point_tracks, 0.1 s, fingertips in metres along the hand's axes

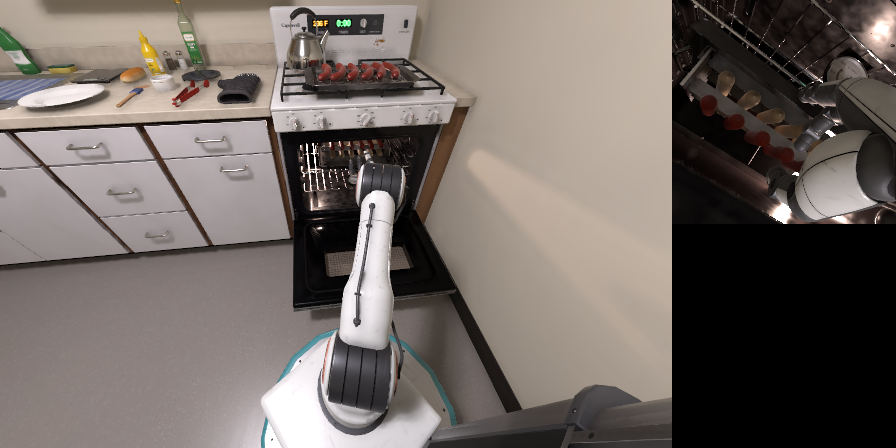R 138 -339 1121, -11 -97 23, -6 24 97, 70, tips 27 70 171, 35 190 153, 6 133 178, -21 189 154, -41 114 155. Base. Head -40 46. Camera 1253, 0 -70 -72
0: (367.5, 175.0, 1.093)
1: (365.8, 146.6, 1.077)
2: (362.4, 156.7, 1.165)
3 thumb: (0.027, 0.070, 0.171)
4 index: (0.035, 0.190, 0.153)
5 middle: (0.006, 0.133, 0.178)
6 ring: (-0.021, 0.189, 0.154)
7 little: (-0.041, 0.114, 0.155)
base: (0.000, 0.000, 0.000)
head: (-0.698, 0.799)

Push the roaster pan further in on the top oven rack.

0: (366.3, 171.9, 1.109)
1: (364.7, 144.1, 1.094)
2: (361.6, 153.5, 1.176)
3 thumb: (0.027, 0.069, 0.172)
4 index: (0.033, 0.182, 0.159)
6 ring: (-0.024, 0.190, 0.153)
